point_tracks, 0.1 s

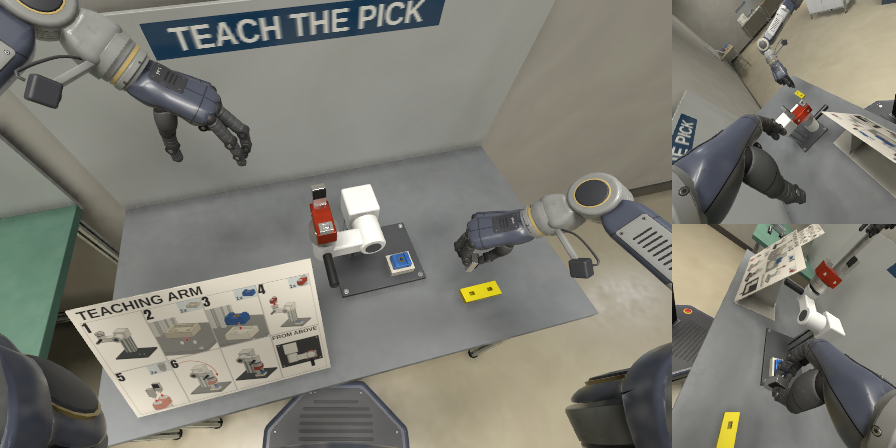R 283 72 650, 1 53 85, -99 -12 8, 9, tips 15 32 124, 24 57 125, 6 56 126, -10 43 56, -22 42 51. L -199 -109 493, 0 54 84, -100 0 0, 87, tips 15 4 125, 24 -97 126, 6 -98 125, -10 -40 66, -21 -39 60. Base. Head 0 57. Camera 789, 0 -54 -84
0: (497.3, 227.6, 0.548)
1: (479.4, 258.5, 0.649)
2: (464.9, 256.8, 0.651)
3: (0.015, 0.032, 0.124)
4: (0.024, 0.057, 0.125)
5: (0.006, 0.056, 0.126)
6: (-0.010, 0.043, 0.056)
7: (-0.022, 0.042, 0.051)
10: (175.8, 83.6, 0.392)
11: (174.1, 153.6, 0.493)
12: (242.2, 153.6, 0.493)
13: (0.015, 0.004, 0.125)
14: (0.024, -0.097, 0.126)
15: (0.006, -0.098, 0.125)
16: (-0.010, -0.040, 0.066)
17: (-0.021, -0.039, 0.060)
base: (0.000, 0.000, 0.000)
head: (0.001, 0.994)

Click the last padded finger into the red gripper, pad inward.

0: (489.5, 219.6, 0.522)
1: (469.3, 251.8, 0.624)
2: (459.5, 252.7, 0.623)
3: (0.017, 0.050, 0.118)
4: (0.022, 0.048, 0.122)
5: (0.006, 0.047, 0.121)
10: (175.5, 83.4, 0.392)
11: (173.9, 153.5, 0.493)
12: (242.1, 153.5, 0.493)
14: (0.024, -0.096, 0.126)
17: (-0.021, -0.039, 0.059)
head: (0.001, 0.993)
